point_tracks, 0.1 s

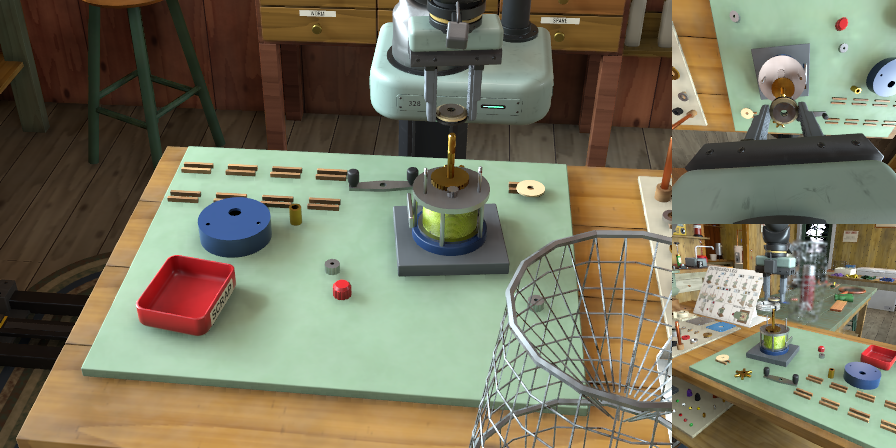R 148 -146 1260, 3 81 59, -100 3 1, 40. Base. Camera 855, -3 -80 -59
0: (454.4, 21.4, 1.190)
1: (474.1, 107.8, 1.260)
2: (427.0, 109.2, 1.261)
base: (0.000, 0.000, 0.000)

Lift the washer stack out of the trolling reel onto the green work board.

0: (436.1, 16.3, 1.179)
1: (454.0, 103.7, 1.250)
2: (412.6, 104.9, 1.251)
